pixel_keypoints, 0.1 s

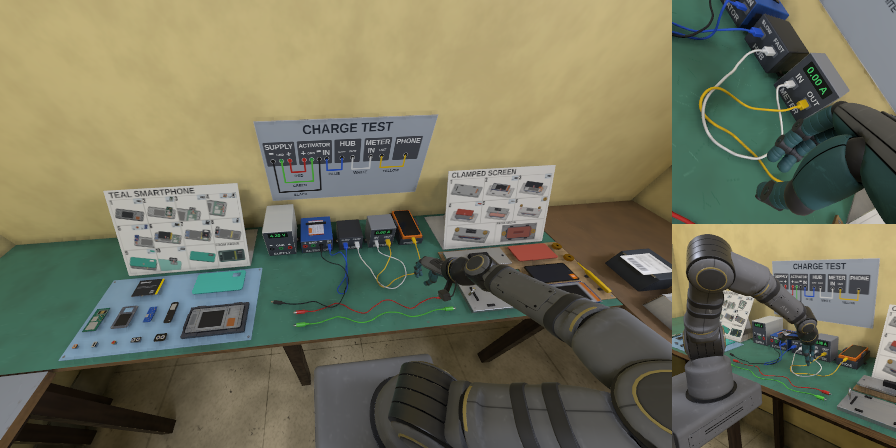R 265 166 685, -1 68 73, -42 -67 61, 18, tips 12 24 105, 20 54 106, 6 55 105. Base. Head -6 44. Camera 690, 0 -72 -69

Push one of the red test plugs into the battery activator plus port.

R617551497605593496599581491t500500500i500500500m501500500 B500500500
